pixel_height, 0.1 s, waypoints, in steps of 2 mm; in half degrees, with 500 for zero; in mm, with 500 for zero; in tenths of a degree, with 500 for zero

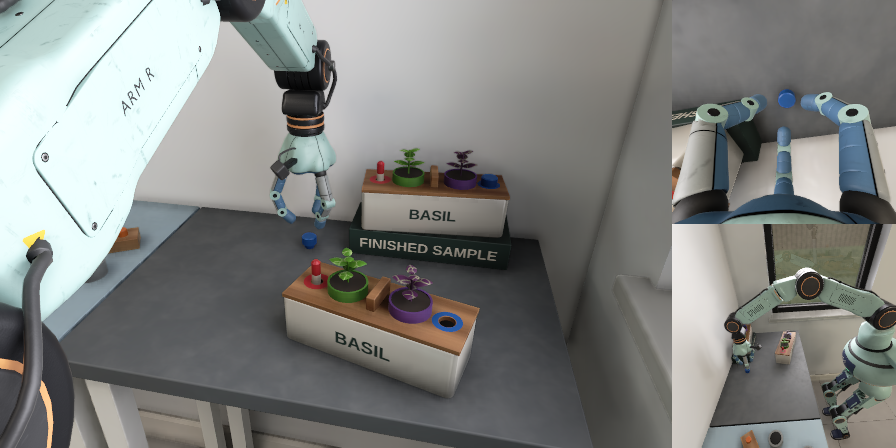R -51 390 756, 0 100 0, -59 0 80, 45, tips 0 -31 147, 27 15 146, -26 15 147. Base. Camera 1261, -1 48 88, 100 1 0

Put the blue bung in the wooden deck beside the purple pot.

R307220427501501500501t500500500i500500500m500500500 B500500500
